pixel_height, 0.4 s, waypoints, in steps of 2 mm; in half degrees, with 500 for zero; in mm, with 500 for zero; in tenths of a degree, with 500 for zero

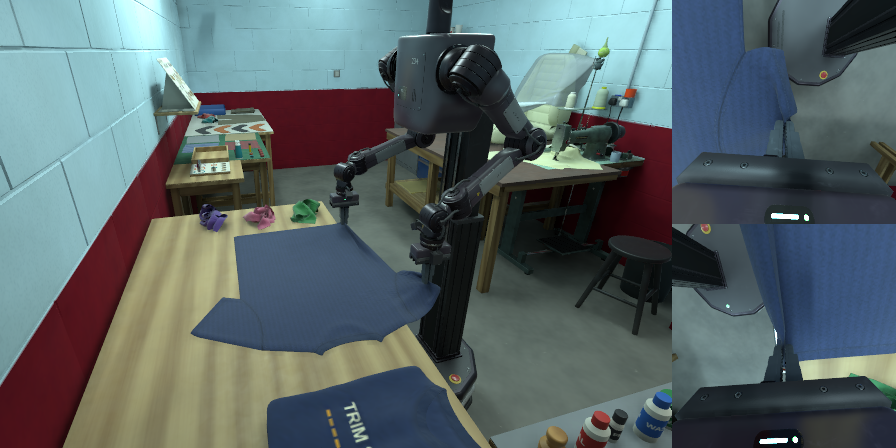R 33 638 1399, 0 100 -1, -96 0 -28, 4. L 279 637 967, 0 100 1, 96 0 28, 3. Base. Camera 1463, 0 42 91, 100 0 0

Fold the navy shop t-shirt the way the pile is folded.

R342218418500500500496 L424270429500500500497 B500500500
